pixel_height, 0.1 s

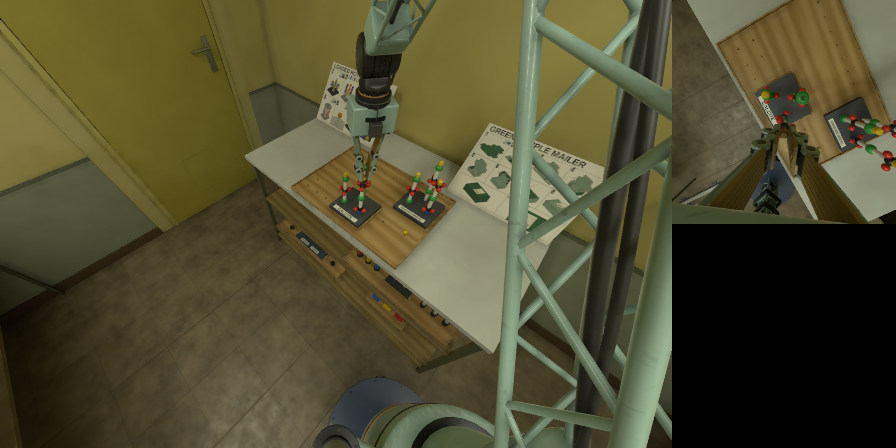R 96 543 619, 1 100 -1, 99 -1 17, 15. Base. Camera 784, 0 80 60, 100 0 0

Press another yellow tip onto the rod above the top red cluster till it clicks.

R363172238501500501497 B500500500
